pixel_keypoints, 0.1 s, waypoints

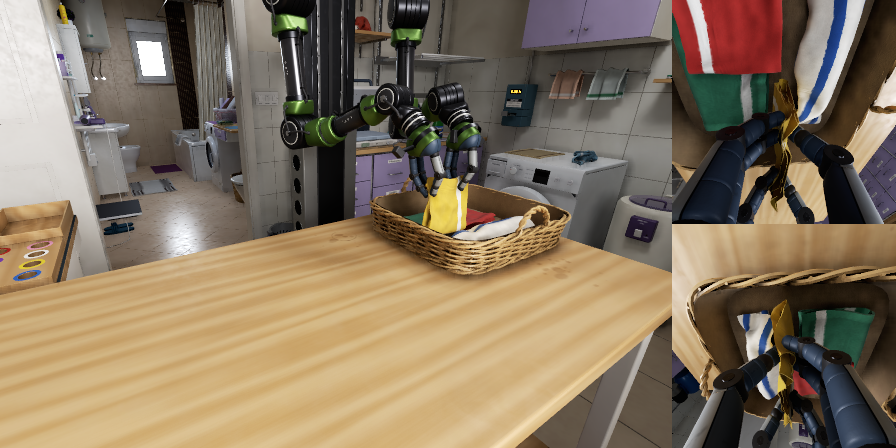R 233 -85 853, 24 92 31, -52 -15 84, 0, tips 0 -7 147, 12 6 148, -12 6 149. L 320 -105 901, -5 99 14, 51 14 -85, 0, tips 0 7 147, 12 -7 148, -12 -9 148. Base. Camera 1263, 0 -93 -36

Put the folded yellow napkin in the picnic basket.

R581384515592454515586454515t500519490i500486493m500484492 L620376516620446516614445515t500480489i500516492m500515493 B499500500
